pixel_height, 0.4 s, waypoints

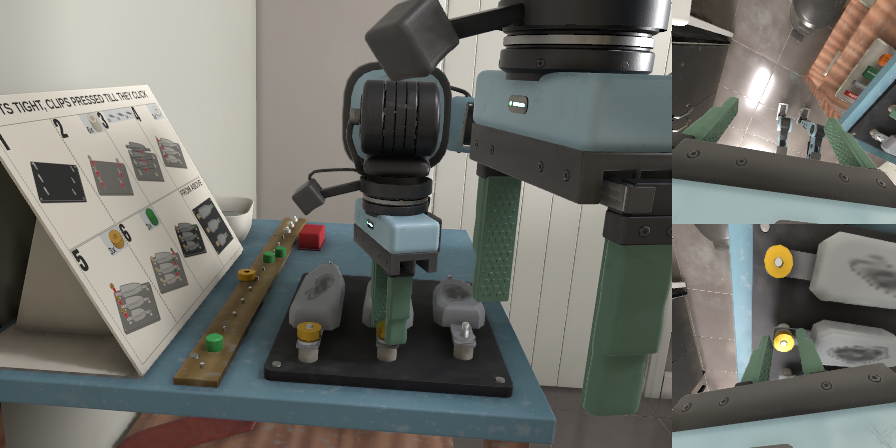R 62 253 568, 1 100 0, -27 0 96, 31. L 106 120 277, 0 100 0, -16 0 99, 110. Base. Camera 303, 1 25 97, 100 -3 0

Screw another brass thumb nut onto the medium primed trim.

R388323049500411500500 L539321182
